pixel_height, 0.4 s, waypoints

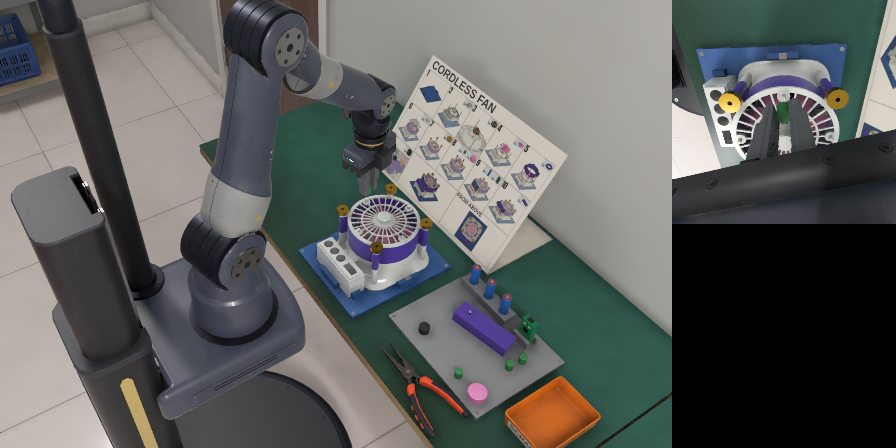R 72 974 1056, 0 100 0, 68 0 74, 14. Base. Camera 1128, 0 72 70, 100 -1 0

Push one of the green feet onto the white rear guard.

R366195127500500500486 B500500500
